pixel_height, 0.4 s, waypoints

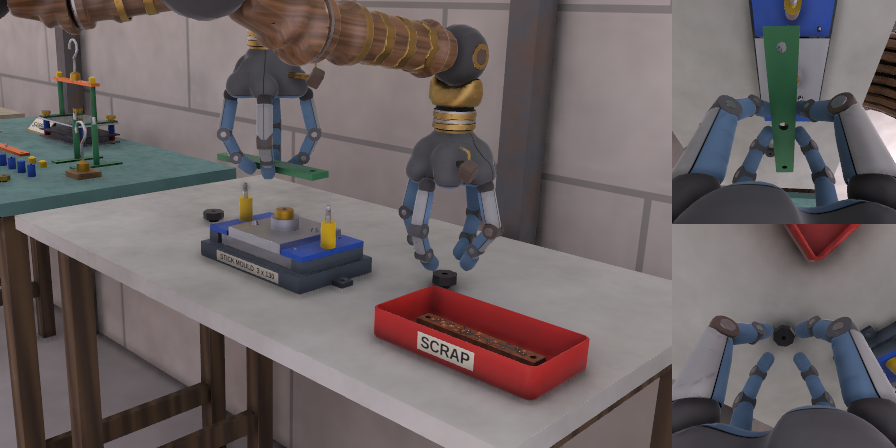R 168 341 1080, 0 100 0, -74 0 67, 51, tips 0 -35 178, 36 0 178, 0 36 179, -36 0 179. L -98 240 1208, 2 100 3, -1 3 -100, 43, tips 0 32 177, 32 -3 177, 3 -30 177, -31 3 177. Camera 392, 1 27 96, 100 -2 0

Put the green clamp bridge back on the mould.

R445252051500500500499t500500500i500500500m500500500r500500500 L283175141501500499485t501487494i481515490m488517492r516486492
